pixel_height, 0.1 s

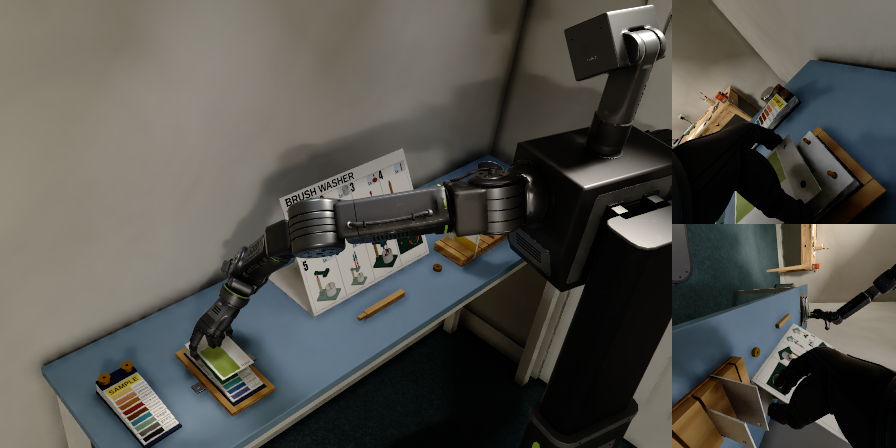R 469 1039 1495, -49 71 51, -72 0 -69, 19, tips 12 24 105, 20 55 106, 5 55 106, -9 33 55, -18 33 50. L -179 1099 1065, 4 100 0, 74 -3 67, 75, tips 13 3 104, 20 -85 105, 5 -84 106, -8 -35 48, -18 -35 43. Base. Camera 1157, 5 58 81, 100 -8 0

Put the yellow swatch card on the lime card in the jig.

R479225118500500500499i500500500r500500500l500500500 L211343058500500500485t501492501i499508502m500500500r500500500l500500500 B500500500
